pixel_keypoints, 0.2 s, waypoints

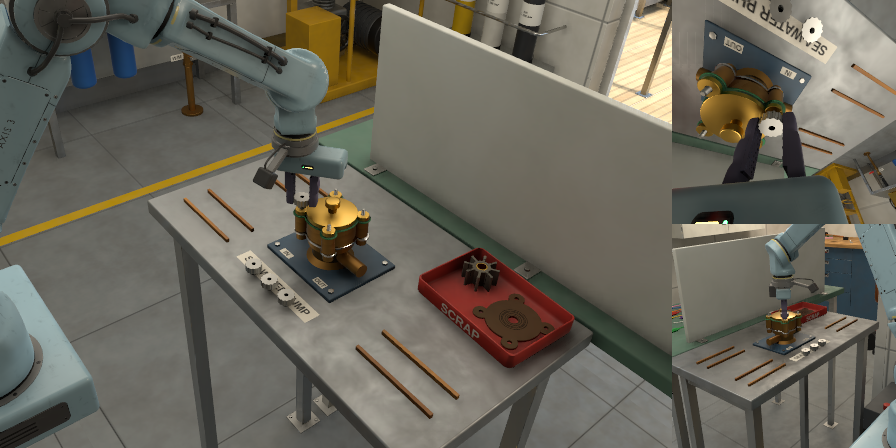R -65 -45 1047, -4 80 60, -98 -16 14, 24. Base. Camera 717, 4 -80 -60

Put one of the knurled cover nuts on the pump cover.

R462353507467461498457444515 B500500500
